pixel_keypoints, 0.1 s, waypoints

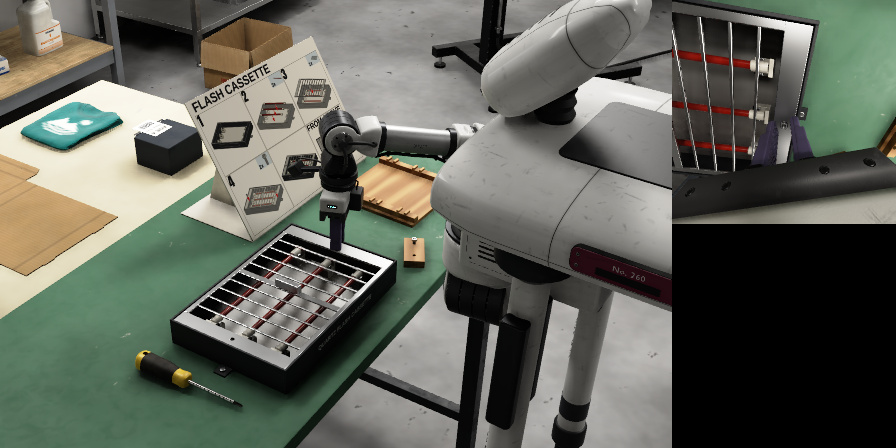R 3 29 1716, -1 84 54, 19 -53 82, 18. Base. Camera 1020, 0 -84 -54

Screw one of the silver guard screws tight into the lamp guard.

R501440500499526504501517496 B500500500
